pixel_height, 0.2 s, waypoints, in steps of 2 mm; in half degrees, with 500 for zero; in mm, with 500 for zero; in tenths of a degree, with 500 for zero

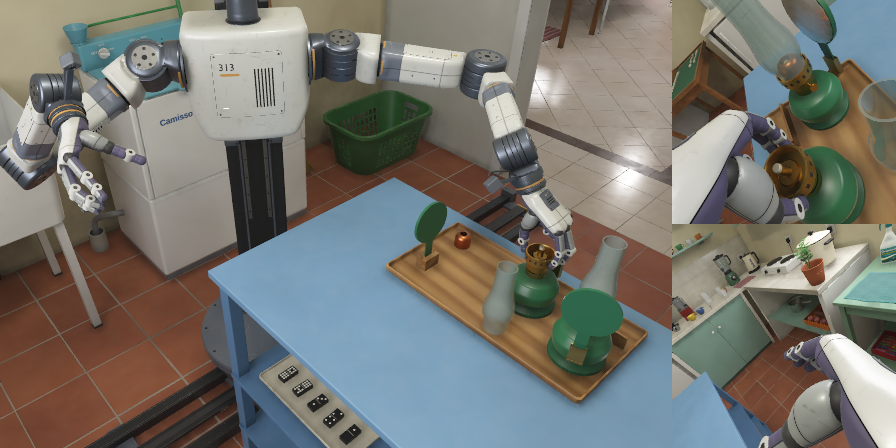R -357 529 847, 85 47 -25, -30 4 -95, 96, tips 15 -12 123, 21 106 124, 4 106 125, -13 107 122, -28 104 102. L 418 775 952, 1 100 0, -71 1 71, 51, tips 16 -14 124, 24 -80 125, 6 -80 125, -10 -41 59, -21 -40 53. Base. Camera 1729, 0 59 81, 100 0 0

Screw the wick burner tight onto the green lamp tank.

R119177600 L539253476499547501485t500483498i499510499m500509498r500499499l500499498 B500500500
